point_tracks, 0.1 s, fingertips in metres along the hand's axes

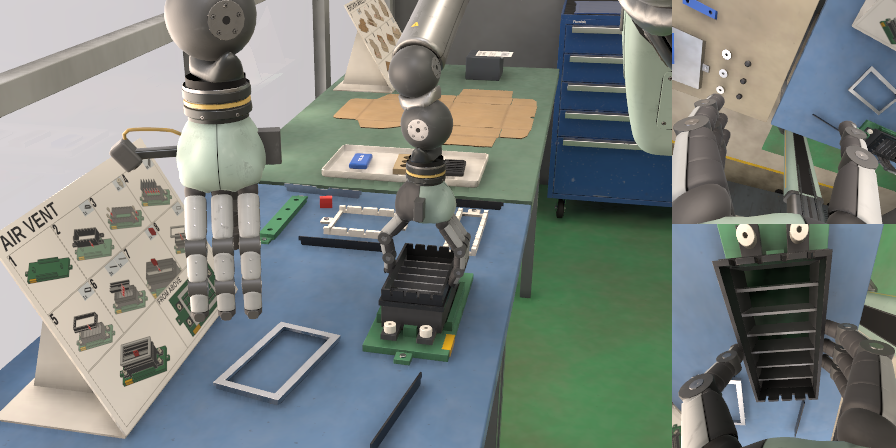R 138 68 1391, 2 93 38, 96 8 -26, 85, tips 0 -55 144, 23 48 146, 0 48 146, -23 49 146. L -100 39 834, 2 93 38, -6 -37 93, 126, tips 0 76 145, 23 -74 147, 0 -74 147, -23 -74 147. Base. Camera 679, -2 -92 -38
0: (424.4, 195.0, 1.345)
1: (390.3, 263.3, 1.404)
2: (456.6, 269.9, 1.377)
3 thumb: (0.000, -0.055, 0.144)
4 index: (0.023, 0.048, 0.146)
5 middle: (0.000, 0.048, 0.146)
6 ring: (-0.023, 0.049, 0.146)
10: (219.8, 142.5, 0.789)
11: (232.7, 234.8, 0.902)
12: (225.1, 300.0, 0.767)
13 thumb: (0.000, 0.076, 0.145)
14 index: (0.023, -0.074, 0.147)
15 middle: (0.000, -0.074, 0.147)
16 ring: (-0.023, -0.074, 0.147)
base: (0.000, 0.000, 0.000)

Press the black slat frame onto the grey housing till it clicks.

0: (424.4, 196.1, 1.345)
1: (394.7, 264.8, 1.403)
2: (451.7, 270.5, 1.379)
3 thumb: (0.000, -0.015, 0.139)
4 index: (0.023, 0.026, 0.145)
5 middle: (0.000, 0.026, 0.144)
6 ring: (-0.023, 0.027, 0.145)
10: (219.8, 142.8, 0.789)
11: (232.7, 235.0, 0.902)
12: (225.1, 300.3, 0.767)
